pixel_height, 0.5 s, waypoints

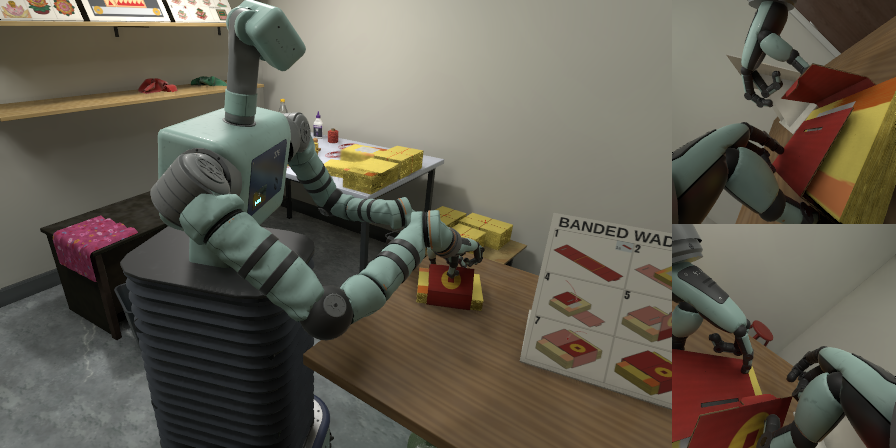R 310 518 860, 25 96 14, 86 -29 42, 28, tips 13 11 90, 13 67 91, 5 36 62. L 298 572 943, 36 89 -27, -70 45 55, 47, tips 13 1 104, 13 -81 105, 5 -37 62. Base. Camera 602, 0 42 91, 100 -1 0

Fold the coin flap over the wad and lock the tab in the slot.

R464275056495518512501t500500500i500500500m500500501 L449271029500500500502t499503499i499501500m500500500 B500500500
